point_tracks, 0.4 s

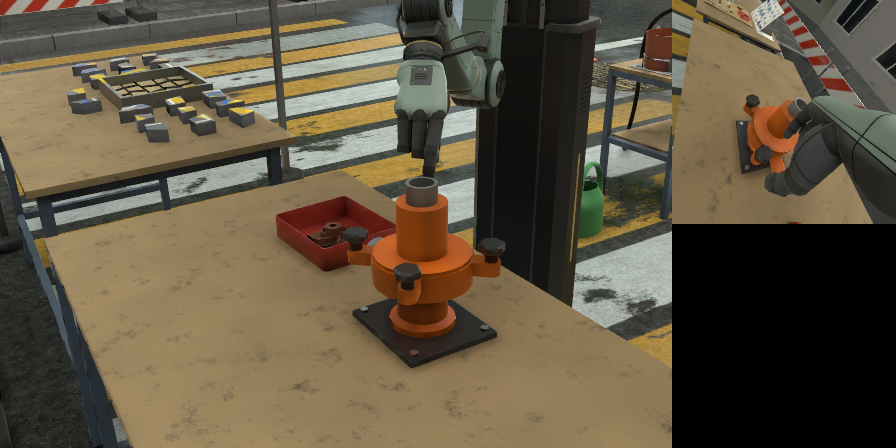R 154 -98 1244, 5 91 40, -21 40 -89, 45, tips 19 12 149, 20 101 150, 8 52 89, -13 48 79. Base. Camera 1440, -5 -91 -41
0: (430.0, 90.2, 1.196)
1: (431.7, 156.1, 1.273)
2: (427.8, 169.6, 1.215)
3: (0.019, 0.012, 0.149)
4: (0.020, 0.101, 0.150)
5: (0.008, 0.052, 0.089)
6: (-0.013, 0.048, 0.079)
base: (0.000, 0.000, 0.000)

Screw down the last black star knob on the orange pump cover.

0: (418.1, 55.0, 1.231)
1: (420.6, 121.0, 1.309)
2: (416.3, 132.8, 1.250)
3: (0.019, 0.011, 0.149)
4: (0.020, 0.100, 0.150)
5: (0.008, 0.053, 0.089)
6: (-0.014, 0.048, 0.080)
